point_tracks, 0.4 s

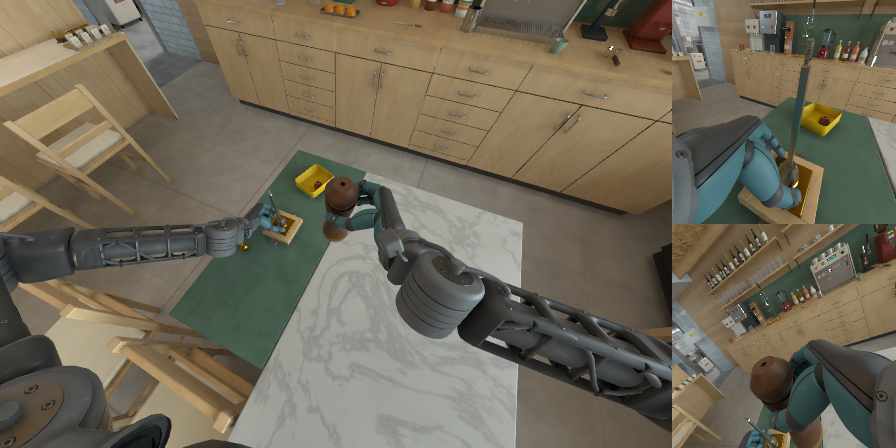R 8 -37 411, -77 -14 62, 49 -74 45, 46, tips 14 16 124, 21 77 125, 4 77 125, -12 73 122. L -187 -10 744, 58 25 77, 29 82 -49, 32, tips 15 -14 125, 15 -79 125, 6 -43 74, -10 -40 65. Base. Head 25 59. Camera 675, 0 -51 -86
0: (402.1, 209.8, 0.337)
1: (330.2, 216.1, 0.396)
2: (347.7, 190.7, 0.426)
3: (0.014, 0.016, 0.124)
4: (0.021, 0.077, 0.125)
5: (0.004, 0.077, 0.125)
6: (-0.012, 0.073, 0.122)
10: (246.5, 209.2, 0.651)
11: (280.0, 226.5, 0.731)
12: (277.3, 213.5, 0.757)
13: (0.015, -0.014, 0.125)
14: (0.015, -0.079, 0.125)
15: (0.006, -0.043, 0.074)
16: (-0.010, -0.040, 0.065)
base: (0.000, 0.000, 0.000)
head: (0.439, 1.031)

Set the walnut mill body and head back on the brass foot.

0: (402.2, 209.6, 0.336)
1: (332.3, 213.0, 0.399)
2: (346.0, 193.2, 0.422)
3: (0.015, 0.032, 0.121)
4: (0.021, 0.068, 0.124)
5: (0.005, 0.071, 0.124)
6: (-0.012, 0.070, 0.121)
10: (239.9, 206.3, 0.633)
11: (275.0, 224.3, 0.713)
12: (272.4, 211.1, 0.739)
16: (-0.010, -0.040, 0.066)
